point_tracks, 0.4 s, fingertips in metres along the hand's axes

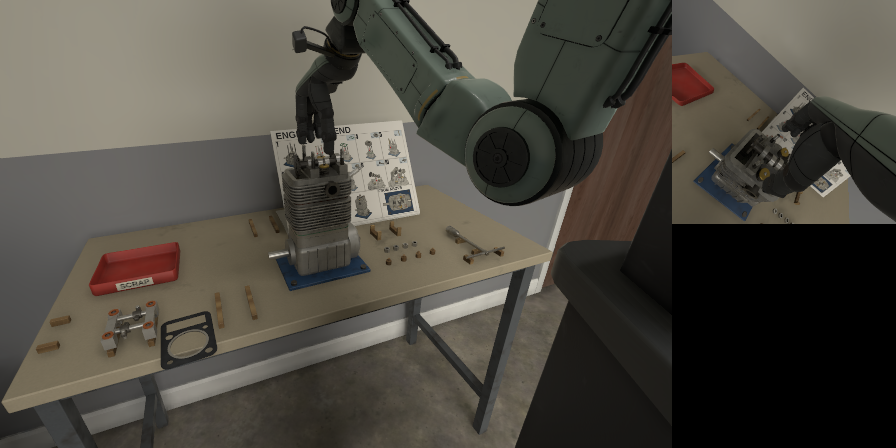R -39 -171 696, 1 90 44, -49 -38 78, 90, tips 20 5 150, 27 113 152, 5 113 150, -16 116 145. Base. Camera 1218, -1 -90 -45
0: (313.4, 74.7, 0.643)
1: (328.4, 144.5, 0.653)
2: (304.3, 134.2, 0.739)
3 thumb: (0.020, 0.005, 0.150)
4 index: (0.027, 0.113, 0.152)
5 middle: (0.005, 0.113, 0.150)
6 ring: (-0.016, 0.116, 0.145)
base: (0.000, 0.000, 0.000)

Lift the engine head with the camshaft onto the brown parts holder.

0: (314.5, 96.5, 0.660)
1: (330.3, 164.8, 0.666)
2: (304.5, 151.3, 0.760)
3 thumb: (0.019, -0.004, 0.149)
4 index: (0.027, 0.115, 0.150)
5 middle: (0.005, 0.116, 0.150)
